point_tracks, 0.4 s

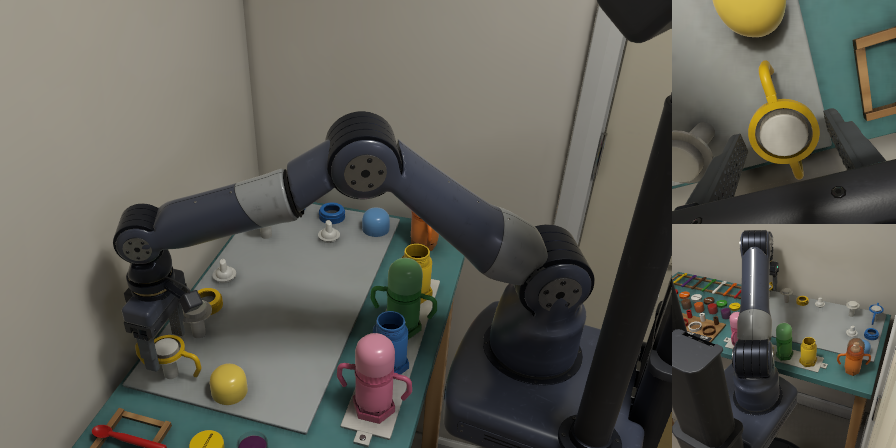R -277 197 1128, 1 82 58, -31 55 -78, 72. Base. Camera 883, -1 -82 -58
0: (152.3, 287.9, 1.059)
1: (177.9, 325.5, 1.164)
2: (149.3, 364.5, 1.092)
base: (0.000, 0.000, 0.000)

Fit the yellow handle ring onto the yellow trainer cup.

0: (152.4, 288.1, 1.059)
1: (175.6, 329.1, 1.157)
2: (152.2, 360.9, 1.099)
